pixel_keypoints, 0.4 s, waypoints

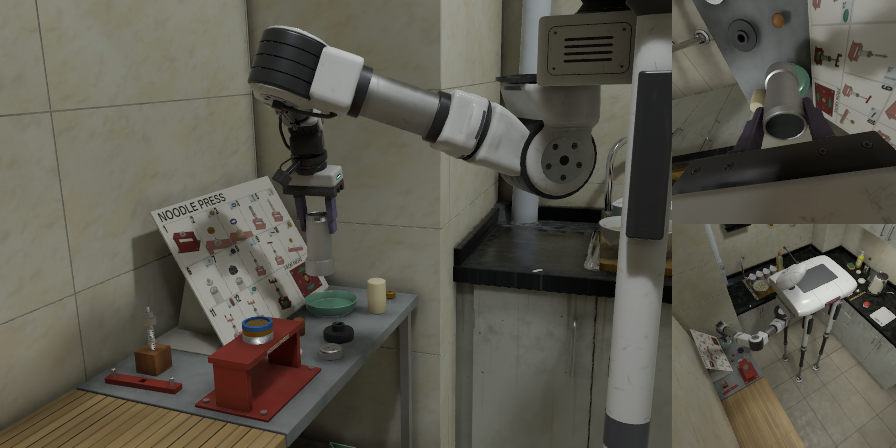R -35 3 1295, 11 90 42, -92 -7 40, 50. Base. Camera 501, -4 -97 -23

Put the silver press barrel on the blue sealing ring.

R451407401474501411443500401
